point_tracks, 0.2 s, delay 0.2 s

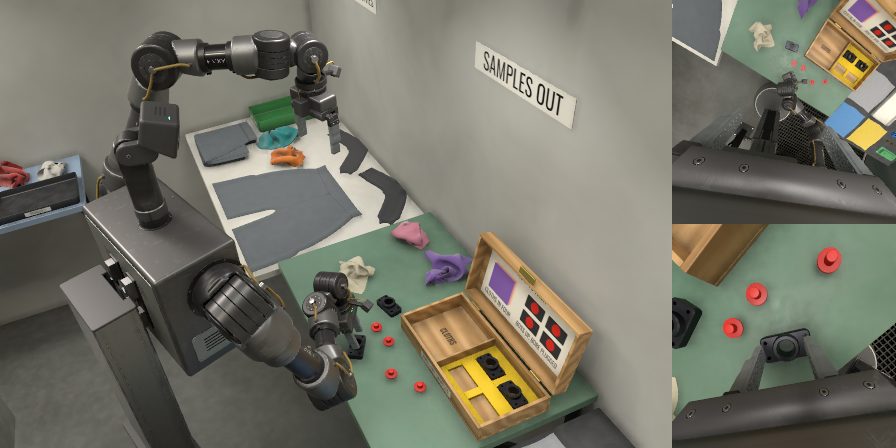R 59 323 1739, 35 76 54, -18 62 -76, 54. L -40 -195 1392, 9 78 61, 64 42 -64, 110. Base. Camera 1376, -9 -78 -61
0: (341.2, 306.7, 1.674)
1: (357.6, 325.9, 1.767)
2: (353.7, 345.5, 1.711)
10: (311.2, 90.0, 1.319)
11: (335.7, 147.7, 1.351)
12: (300.2, 128.9, 1.434)
base: (0.000, 0.000, 0.000)

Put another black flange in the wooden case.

0: (342.1, 311.4, 1.685)
1: (358.0, 330.3, 1.778)
2: (354.1, 349.9, 1.722)
10: (311.5, 90.1, 1.318)
11: (336.0, 147.9, 1.350)
12: (300.5, 129.0, 1.433)
